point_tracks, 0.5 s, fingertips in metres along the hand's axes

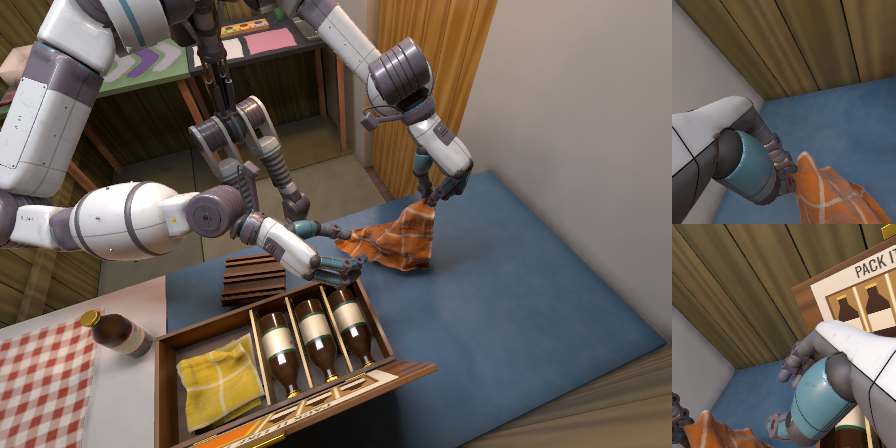R 25 46 587, 85 0 53, 36 73 -58, 45, tips 21 25 153, 30 91 155, 6 91 154. L 204 -59 644, 6 61 79, -82 -42 40, 0, tips 21 -45 154, 31 -60 154, 6 -61 153. Base. Camera 717, -6 -61 -79
0: (290.1, 250.0, 0.524)
1: (342.0, 234.4, 0.606)
2: (355.1, 260.9, 0.568)
3 thumb: (0.021, 0.025, 0.153)
4 index: (0.030, 0.091, 0.155)
5 middle: (0.006, 0.091, 0.154)
10: (444.7, 149.0, 0.549)
11: (427.8, 193.2, 0.648)
12: (436.8, 196.8, 0.640)
13 thumb: (0.021, -0.045, 0.154)
14 index: (0.031, -0.060, 0.154)
15 middle: (0.006, -0.061, 0.153)
base: (0.000, 0.000, 0.000)

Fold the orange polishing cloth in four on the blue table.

0: (289.9, 249.8, 0.523)
1: (342.0, 234.4, 0.605)
2: (355.0, 260.7, 0.567)
3 thumb: (0.021, 0.026, 0.153)
4 index: (0.030, 0.090, 0.155)
5 middle: (0.006, 0.090, 0.154)
10: (490.1, 104.1, 0.448)
11: (463.0, 164.1, 0.547)
12: (473.0, 169.4, 0.537)
13 thumb: (0.025, -0.077, 0.140)
14 index: (0.028, -0.041, 0.145)
15 middle: (0.007, -0.053, 0.149)
